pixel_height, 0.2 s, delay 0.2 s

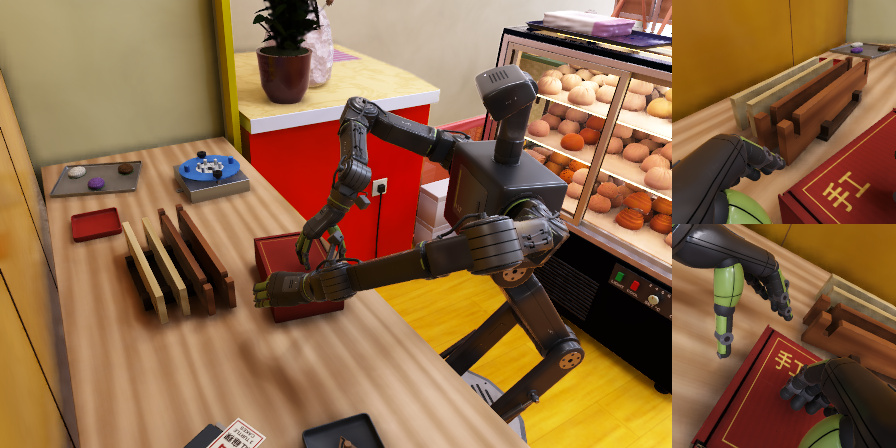R -10 703 971, 14 99 -10, -95 10 -31, 74, tips 15 2 124, 21 92 125, 4 90 127, -13 92 121, -27 92 108. L -97 723 865, -9 83 55, 99 15 -6, 96, tips 15 10 124, 21 -100 126, 4 -104 125, -12 -105 122, -28 -102 104. Base. Camera 820, 1 52 85, 100 -3 0

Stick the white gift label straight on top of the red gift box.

R325250143500500500501i500500500m500502498r500500500l500501500 L285291118493483523500t500500500i500496498m500500500r500500500l500499500 B500500500
